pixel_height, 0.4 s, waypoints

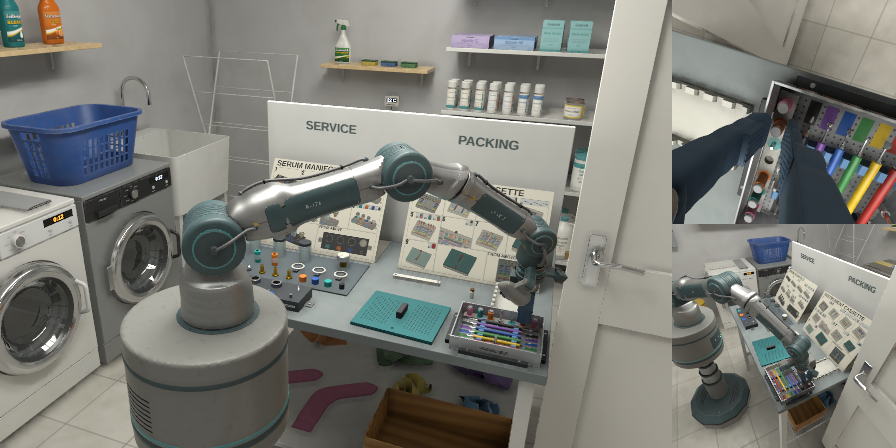R 490 746 1256, 8 98 18, -35 20 -92, 16. Base. Camera 786, 1 37 93, 100 -2 0

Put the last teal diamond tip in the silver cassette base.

R510307075497519501500 B500500500
